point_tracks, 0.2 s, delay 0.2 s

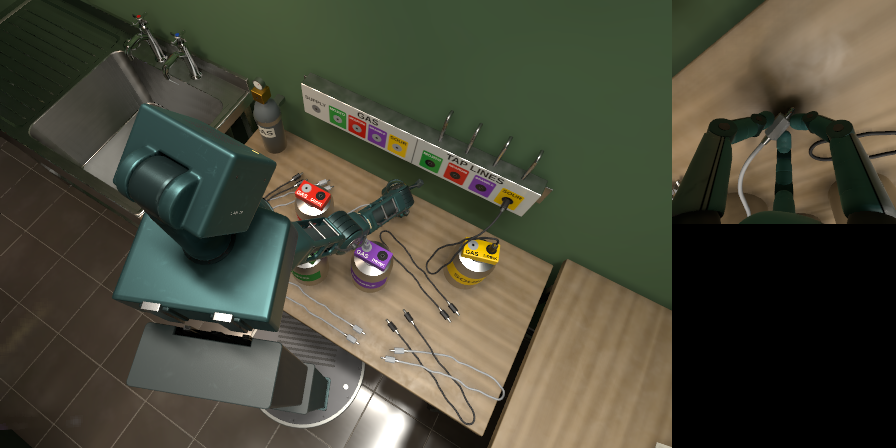R 198 -45 1399, 2 41 91, -4 91 -41, 18, tips 0 -22 153, 14 8 151, -11 6 150. Base. Camera 1293, -2 -41 -91
0: (394.9, 193.9, 1.290)
1: (390.9, 205.5, 1.407)
2: (391.1, 215.1, 1.391)
3: (0.000, -0.022, 0.153)
4: (0.014, 0.008, 0.151)
5: (-0.011, 0.006, 0.150)
base: (0.000, 0.000, 0.000)

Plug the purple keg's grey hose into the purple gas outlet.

0: (394.1, 195.0, 1.301)
1: (390.1, 205.9, 1.419)
2: (390.3, 216.1, 1.402)
3: (0.000, -0.023, 0.153)
4: (0.016, 0.009, 0.151)
5: (-0.012, 0.007, 0.150)
